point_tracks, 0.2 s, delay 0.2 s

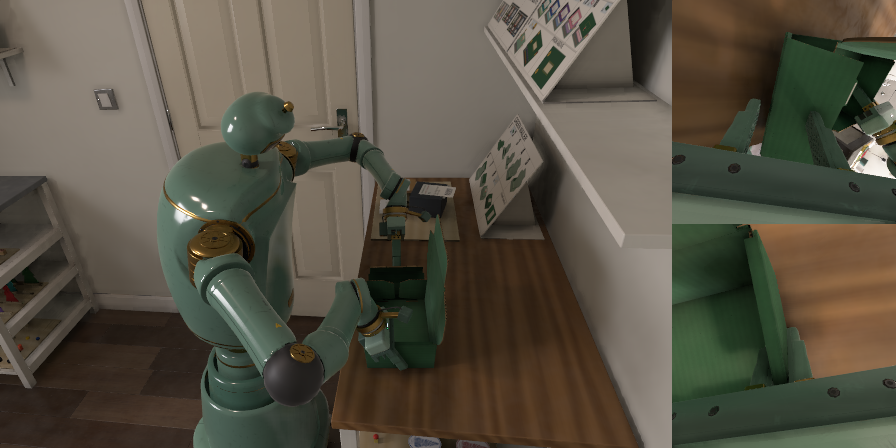R 147 309 1084, 54 74 40, -8 51 -85, 9. L 164 108 1300, 0 99 -16, -10 -16 -98, 51. Base. Camera 845, -7 -86 -51
0: (373.2, 325.1, 1.037)
1: (400.1, 355.5, 1.096)
2: (400.5, 365.2, 1.072)
10: (394.7, 219.2, 1.319)
11: (395.9, 262.0, 1.265)
12: (395.3, 264.0, 1.335)
base: (0.000, 0.000, 0.000)

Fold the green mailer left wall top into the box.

0: (373.1, 327.6, 1.039)
1: (400.9, 358.8, 1.094)
2: (401.3, 365.6, 1.077)
10: (395.2, 227.4, 1.284)
11: (396.6, 272.0, 1.231)
12: (396.0, 273.1, 1.303)
